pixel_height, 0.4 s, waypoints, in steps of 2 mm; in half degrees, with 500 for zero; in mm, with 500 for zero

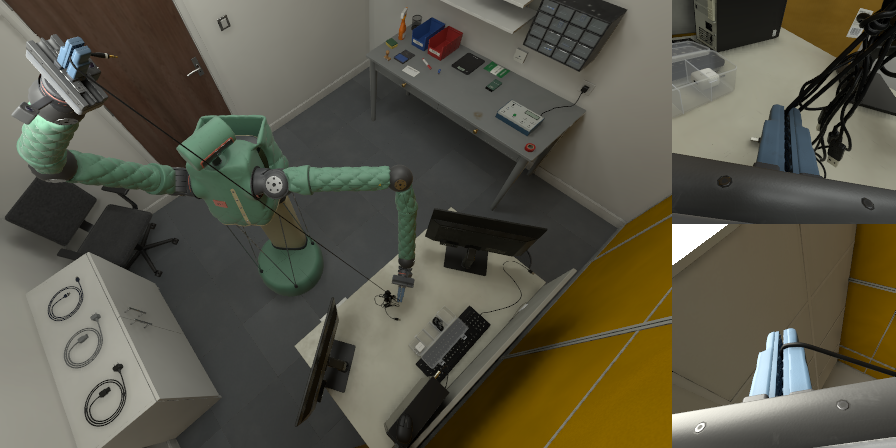R -417 268 453, 79 -58 -21, 42 75 -51, 2. L 161 1679 404, -24 25 -94, -97 -4 24, 3. Camera 1815, -9 89 45, 99 10 0

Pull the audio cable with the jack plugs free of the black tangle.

R069045777498501500498 L399299065503499499497
